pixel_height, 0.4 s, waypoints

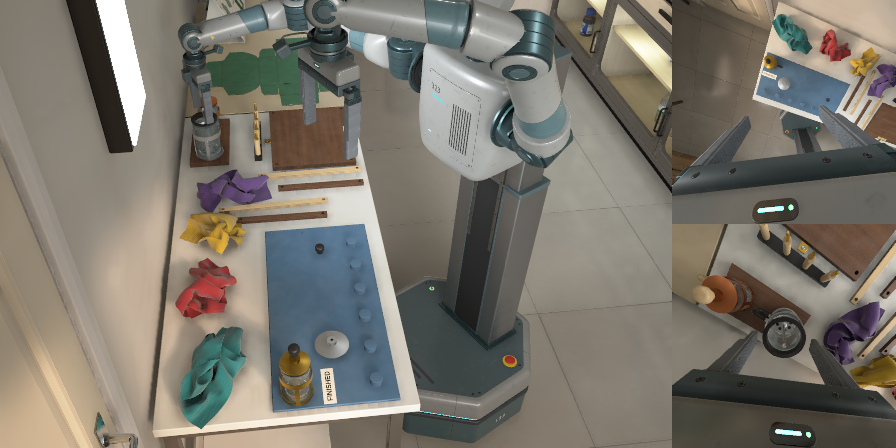R -442 1198 1885, 0 100 0, 50 0 -87, 97. L -19 730 1068, 0 100 0, -56 0 83, 128. Base. Camera 1377, -1 67 74, 100 1 0

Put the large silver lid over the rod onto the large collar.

R203100235501500500460 L329133647 B500500500
